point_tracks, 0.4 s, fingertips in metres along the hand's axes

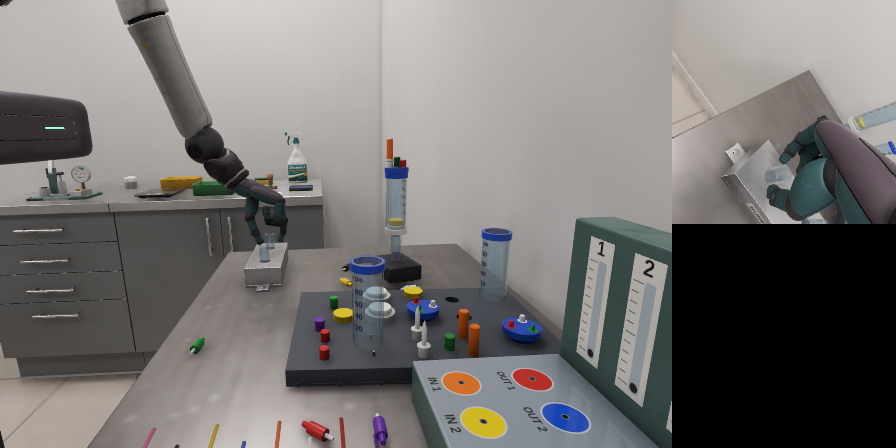R -145 30 865, 10 99 7, 94 -12 31, 17, tips 15 24 124, 15 69 125, 6 44 67, -10 41 60, -22 41 54. Base. Camera 290, -3 -97 -23
0: (263.0, 182.2, 0.857)
1: (260.9, 237.6, 0.859)
2: (277.6, 235.5, 0.871)
3 thumb: (0.015, 0.024, 0.124)
4 index: (0.015, 0.069, 0.125)
5 middle: (0.006, 0.044, 0.067)
6 ring: (-0.010, 0.041, 0.060)
7 little: (-0.022, 0.041, 0.054)
base: (0.000, 0.000, 0.000)

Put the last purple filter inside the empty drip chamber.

0: (262.2, 169.5, 0.849)
1: (260.0, 225.4, 0.852)
2: (276.8, 223.4, 0.863)
3 thumb: (0.015, 0.024, 0.125)
4 index: (0.015, 0.070, 0.125)
5 middle: (0.006, 0.043, 0.073)
6 ring: (-0.010, 0.041, 0.063)
7 little: (-0.022, 0.040, 0.058)
